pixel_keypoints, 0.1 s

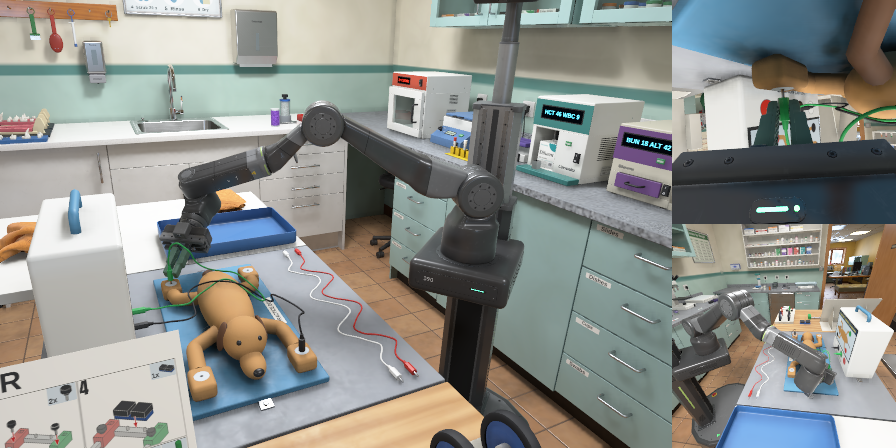R -384 110 1135, -16 77 -62, 99 8 -15, 11. Base. Camera 583, 2 -93 -35

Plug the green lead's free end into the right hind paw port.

R354514503333574502341575504 B500500500
